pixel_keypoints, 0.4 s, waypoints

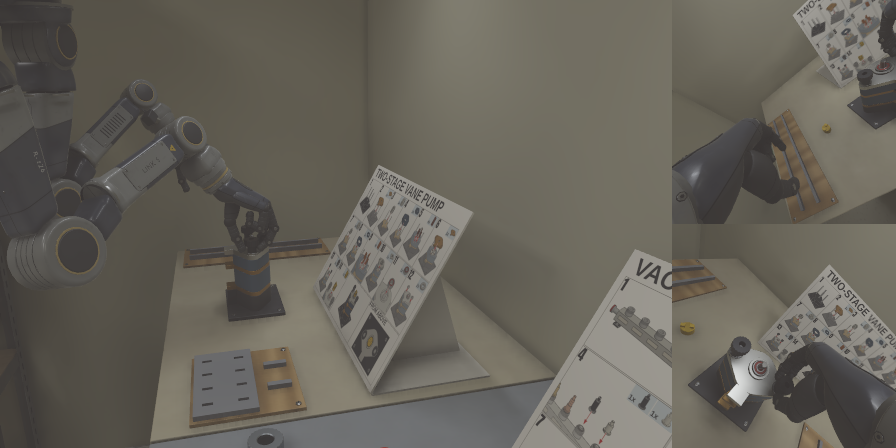R -162 39 1041, 2 96 27, 93 -12 35, 18, tips 13 29 124, 24 61 125, 6 64 124, -10 43 56, -22 42 50. L -323 -91 1287, 3 96 27, -97 9 -21, 28, tips 15 -17 124, 15 -76 125, 7 -43 74, -10 -40 66, -21 -39 60. Base. Camera 1308, -2 -96 -27

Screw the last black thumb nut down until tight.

R411436499401531496429525501t502494501i499512501m500506501r500499505l501497505 L359365499351443499375440500t500500500i500500500m500499499r500500499l500500500 B500500500
